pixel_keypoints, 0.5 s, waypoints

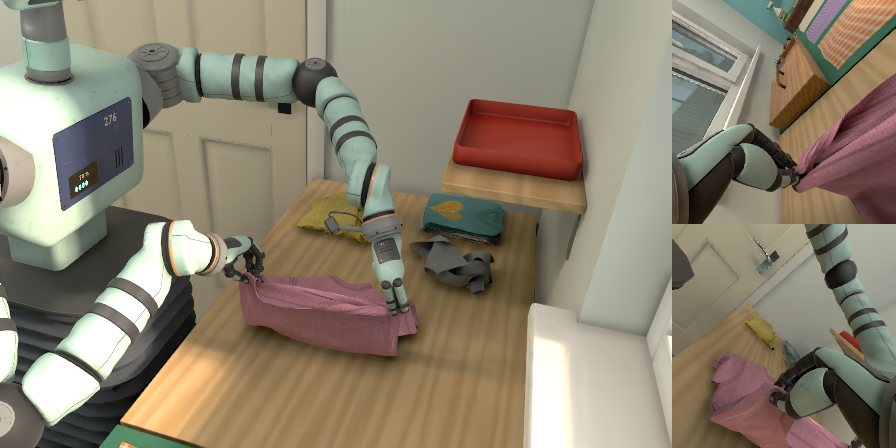R -151 90 962, 22 70 68, 52 -67 53, 1, tips 13 35 103, 17 48 105, 3 48 104. L 96 134 901, 24 85 46, -13 -44 89, 0, tips 12 -31 106, 18 -42 105, 3 -41 106. Base. Camera 723, 2 -85 -52

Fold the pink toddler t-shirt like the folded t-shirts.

R369582471393655475399644472t500508497i500494498m500497499 L529615465545696471548709470t502484495i499509497m501506497 B500500500
